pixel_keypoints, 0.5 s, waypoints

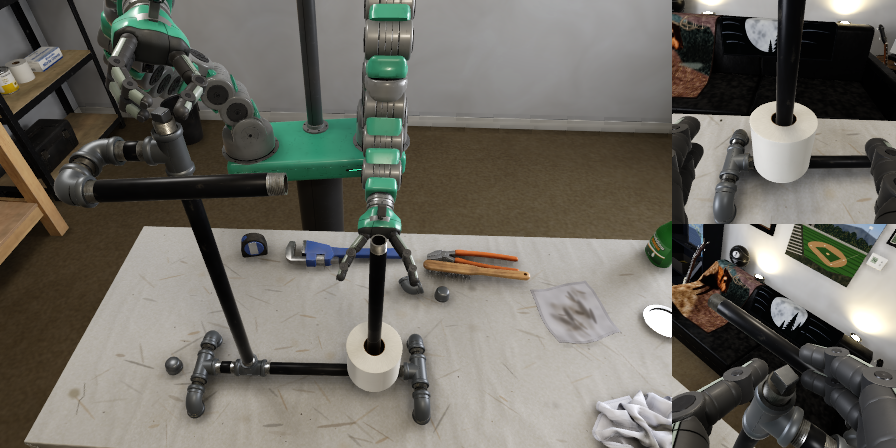R -208 -142 522, 29 87 -41, -84 2 -54, 25, tips 0 -21 145, 12 20 146, -12 21 146. L 85 106 895, -8 91 -40, -99 -4 10, 126, tips 0 75 146, 12 -74 147, -12 -74 147. Camera 925, -4 -72 -70

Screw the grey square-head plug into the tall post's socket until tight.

R276232473338320501313321500t500505500i500495500m500489500 L542496500t500500500i500501500m500500500
